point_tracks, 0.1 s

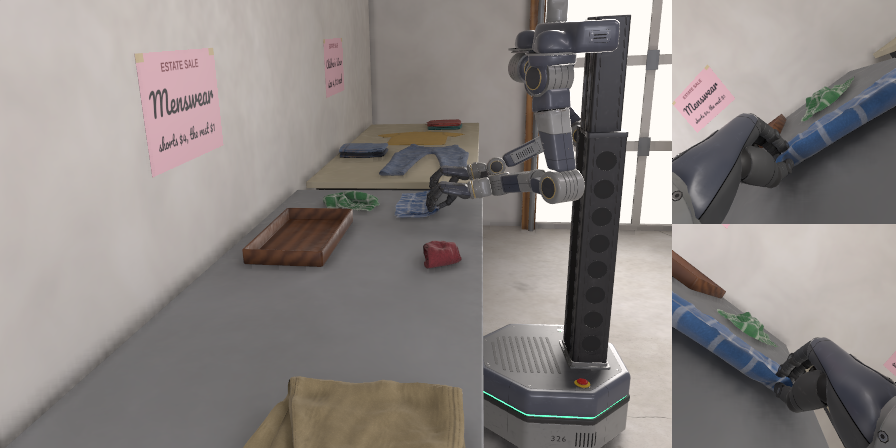R 368 -123 2250, -59 73 35, -79 -61 -5, 0, tips 16 42 123, 22 55 125, 4 54 124, -12 50 122, -27 52 109. L 325 -55 2041, -58 72 37, 79 62 3, 0, tips 15 -42 123, 21 -56 125, 4 -53 124, -13 -49 122, -28 -51 109. Base. Camera 1357, -5 -95 -30
0: (455.2, 165.2, 2.209)
1: (436.2, 191.6, 2.251)
2: (432.0, 188.3, 2.250)
3: (0.016, 0.042, 0.123)
4: (0.022, 0.055, 0.125)
5: (0.004, 0.054, 0.124)
6: (-0.012, 0.050, 0.122)
7: (-0.027, 0.052, 0.109)
10: (454.7, 179.9, 1.997)
11: (433.7, 208.4, 2.041)
12: (429.0, 204.7, 2.040)
13: (0.015, -0.042, 0.123)
14: (0.021, -0.056, 0.125)
15: (0.004, -0.053, 0.124)
16: (-0.013, -0.049, 0.122)
17: (-0.028, -0.051, 0.109)
base: (0.000, 0.000, 0.000)

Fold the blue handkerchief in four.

0: (455.7, 165.4, 2.209)
1: (436.5, 191.6, 2.251)
2: (432.3, 188.3, 2.250)
3: (0.017, 0.049, 0.120)
4: (0.021, 0.049, 0.123)
5: (0.004, 0.053, 0.124)
6: (-0.013, 0.050, 0.122)
7: (-0.028, 0.052, 0.109)
10: (455.2, 180.1, 1.997)
11: (434.1, 208.6, 2.041)
12: (429.5, 205.0, 2.040)
13: (0.017, -0.050, 0.120)
14: (0.020, -0.048, 0.122)
15: (0.004, -0.052, 0.124)
16: (-0.013, -0.050, 0.122)
